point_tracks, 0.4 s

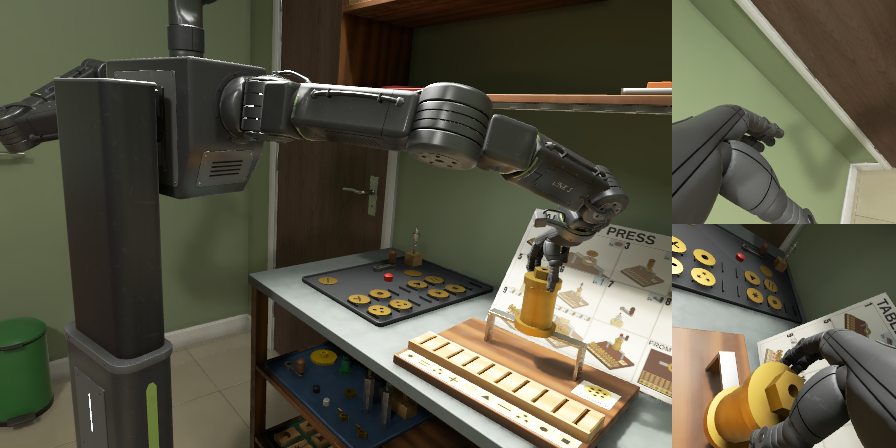R 384 101 833, -6 97 24, 3 -23 97, 58, tips 13 4 104, 20 75 105, 6 76 105, -8 34 53, -18 33 48. L -619 -323 1413, 2 84 55, -23 54 -81, 81, tips 13 10 103, 18 -89 104, 3 -90 105, -11 -90 102, -24 -88 86. Base. Camera 1304, 6 -97 -24
0: (553.1, 214.6, 0.804)
1: (550.9, 285.3, 0.794)
2: (533.1, 270.4, 0.871)
3: (0.013, 0.004, 0.104)
4: (0.020, 0.075, 0.105)
5: (0.006, 0.076, 0.105)
6: (-0.008, 0.034, 0.053)
7: (-0.018, 0.033, 0.048)
10: (128.3, 82.3, 1.347)
11: (129.2, 126.5, 1.372)
12: (147.8, 115.2, 1.454)
13: (0.013, 0.010, 0.103)
14: (0.018, -0.089, 0.104)
15: (0.003, -0.090, 0.105)
16: (-0.011, -0.090, 0.102)
17: (-0.024, -0.088, 0.086)
base: (0.000, 0.000, 0.000)

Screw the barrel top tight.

0: (552.7, 214.7, 0.805)
1: (533.8, 281.1, 0.811)
2: (548.6, 274.6, 0.853)
3: (0.014, 0.021, 0.103)
4: (0.019, 0.066, 0.105)
5: (0.006, 0.066, 0.104)
6: (-0.008, 0.034, 0.051)
7: (-0.017, 0.033, 0.045)
10: (128.1, 82.4, 1.348)
11: (129.0, 126.6, 1.373)
12: (147.6, 115.3, 1.454)
